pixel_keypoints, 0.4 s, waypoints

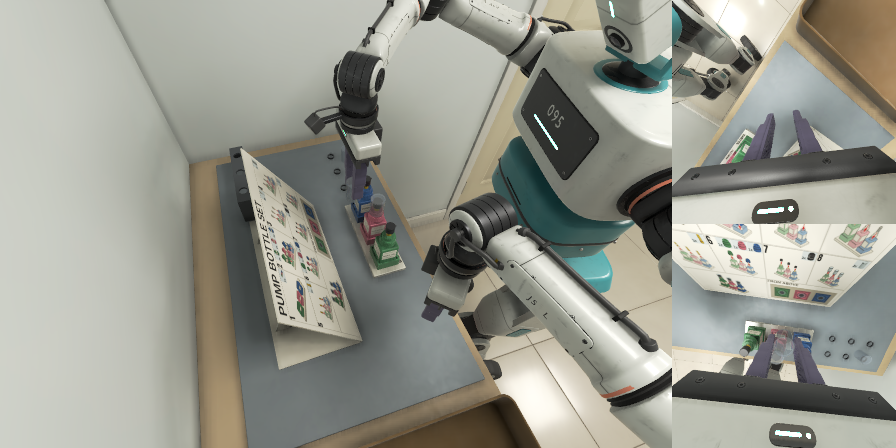R 40 -84 715, 1 59 81, -29 -77 56, 35. L 183 151 601, 1 59 81, -46 72 -52, 35. Base. Camera 754, -1 -59 -81

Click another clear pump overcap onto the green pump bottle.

R560407436556483447548458444 L613574499 B500500500
